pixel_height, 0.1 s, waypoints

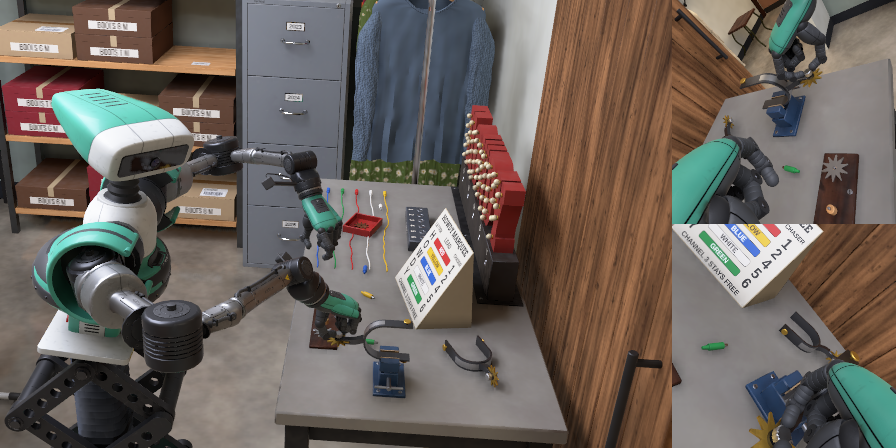R 52 921 1405, 6 100 3, 91 -7 42, 3, tips 17 34 106, 19 59 108, 7 44 63, -10 42 56, -22 42 51. L -5 856 1658, -1 100 0, -59 -1 81, 34, tips 15 -13 109, 15 -81 110, 6 -43 74, -10 -40 66, -21 -39 60. Base. Camera 1033, 2 42 91, 100 -5 0

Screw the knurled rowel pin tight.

R337337111501576500497t502508496i501491496m500500500r500500500l500500500 L316254177500501500501t499500500i500500500m500500500r500499499l501500499 B500499500
